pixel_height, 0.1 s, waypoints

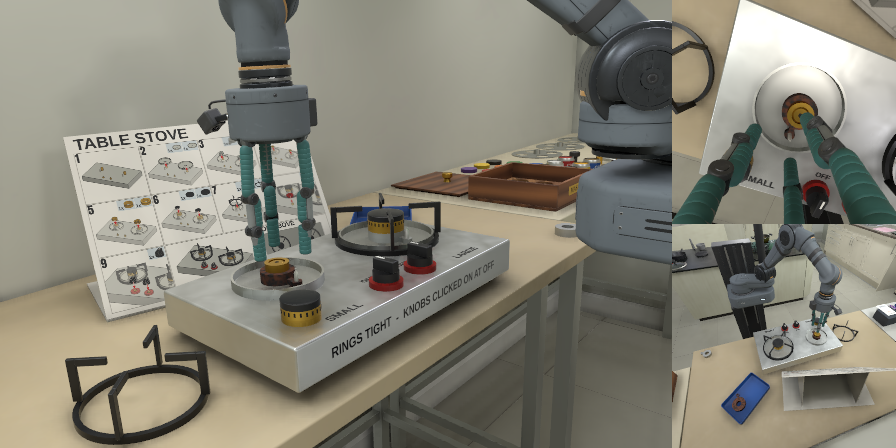R -85 221 709, 0 100 -1, -32 1 95, 52. Camera 356, -1 27 96, 100 5 0

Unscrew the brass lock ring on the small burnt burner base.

R275239134500511500500
